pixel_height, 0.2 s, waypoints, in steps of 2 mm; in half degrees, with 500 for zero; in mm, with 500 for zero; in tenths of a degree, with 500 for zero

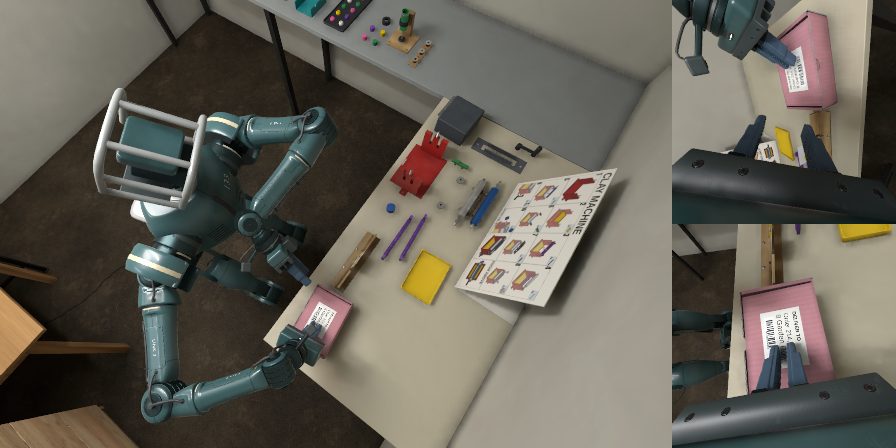R -120 1026 58, 28 82 49, 89 -3 -46, 10. L -139 928 186, 60 62 -51, -23 74 64, 50. Base. Camera 1949, -6 94 33, 100 6 0

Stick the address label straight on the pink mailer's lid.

R314327459500500501501 L304275510500499500500 B500499500
